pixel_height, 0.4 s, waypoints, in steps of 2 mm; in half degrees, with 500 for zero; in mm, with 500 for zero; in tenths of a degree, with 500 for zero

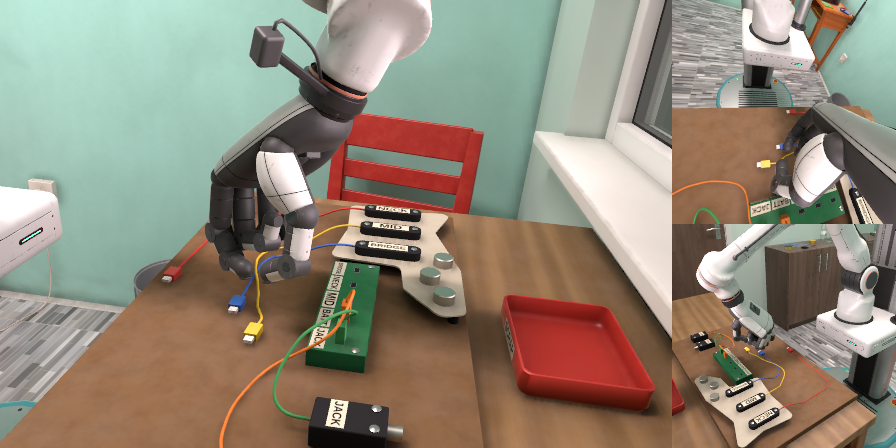R -62 283 493, 5 95 -32, -73 26 64, 7, tips 24 46 154, 25 88 156, 9 62 105, -14 57 94, -30 56 84. Base. Camera 1106, 2 40 92, 100 -6 0

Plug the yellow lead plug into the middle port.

R258292407494473517499t500500500i500500500m500501500r500500499l500500500 B500500500
